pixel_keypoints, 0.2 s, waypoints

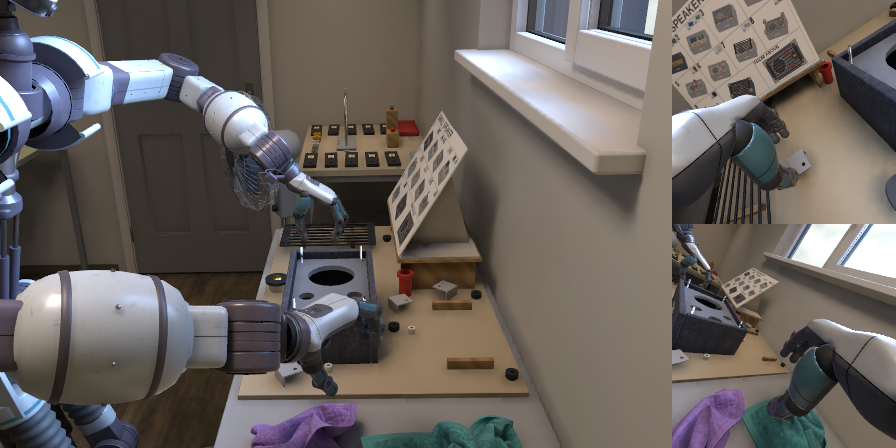R 20 207 979, 34 69 64, 59 -68 43, 81, tips 21 7 153, 34 109 155, 9 108 155. L -42 27 1675, 3 93 37, -100 5 -6, 58, tips 21 -18 153, 33 -97 155, 9 -97 155. Base. Camera 1588, -3 -93 -37

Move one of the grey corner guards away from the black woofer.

R484629500t500500500i500500500m500501500 L481450500467516500499513501t500501500i500500500m500500500 B500500500
